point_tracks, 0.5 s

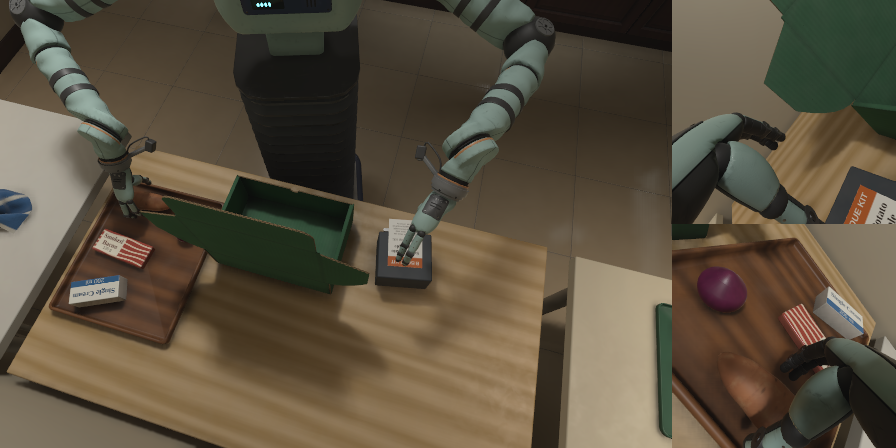R -477 -65 965, 6 19 98, -15 97 -18, 68, tips 13 -1 104, 18 79 105, 3 80 105. L 149 33 753, -11 58 80, 50 -67 56, 81, tips 13 10 103, 20 -89 104, 5 -89 105. Base. Camera 903, -2 -39 -92
0: (112.8, 182.9, 0.847)
1: (147.0, 180.1, 0.973)
2: (138.4, 214.2, 0.957)
3: (0.013, -0.001, 0.104)
4: (0.018, 0.079, 0.105)
5: (0.003, 0.080, 0.105)
10: (431.4, 201.2, 0.657)
11: (421.6, 222.8, 0.781)
12: (401.5, 258.8, 0.725)
13: (0.013, 0.010, 0.103)
14: (0.020, -0.089, 0.104)
15: (0.005, -0.089, 0.105)
base: (0.000, 0.000, 0.000)

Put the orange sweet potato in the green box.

0: (118.3, 187.3, 0.867)
1: (151.0, 184.1, 0.993)
2: (142.3, 217.5, 0.977)
4: (0.017, 0.079, 0.105)
10: (431.6, 201.0, 0.657)
11: (421.8, 222.7, 0.781)
12: (401.7, 258.6, 0.725)
15: (0.005, -0.090, 0.105)
